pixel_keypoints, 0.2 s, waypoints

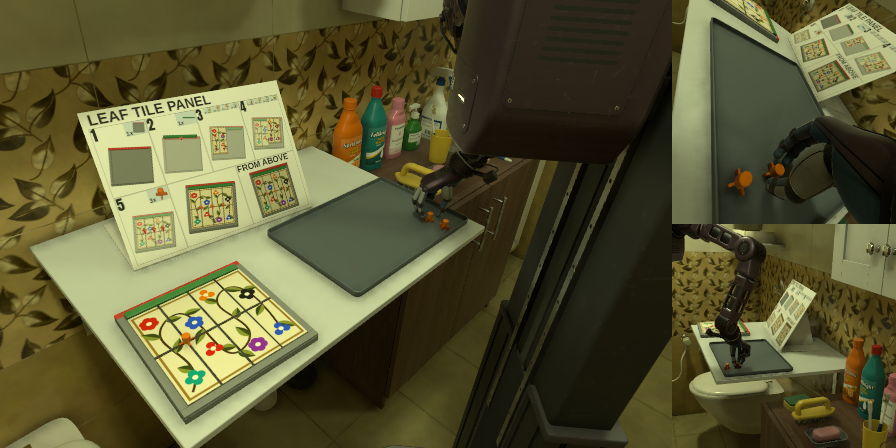R 218 -26 1055, -5 83 55, -100 -4 -3, 21, tips 12 22 105, 20 56 105, 5 56 105, -9 34 55, -19 34 49. Base. Camera 577, 5 -83 -55

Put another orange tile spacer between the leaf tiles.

R602412500601482500586481500t500503500i500498500m500498500r500500500l501500501 B500500500
